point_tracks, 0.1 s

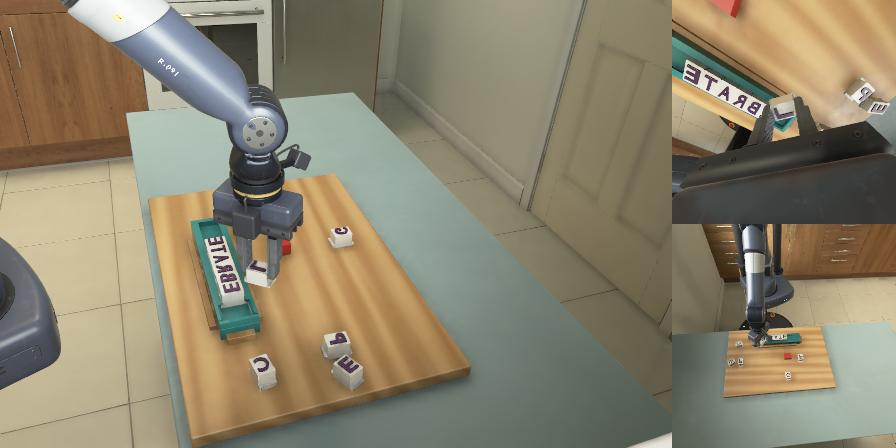R -107 59 834, -5 82 56, 94 23 -25, 31. Base. Camera 623, 5 -83 -56
0: (256.8, 192.1, 0.766)
1: (242.8, 260.2, 0.840)
2: (275.5, 269.0, 0.827)
base: (0.000, 0.000, 0.000)

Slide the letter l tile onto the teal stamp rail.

0: (241.5, 200.3, 0.751)
1: (229.7, 273.4, 0.817)
2: (260.1, 274.0, 0.819)
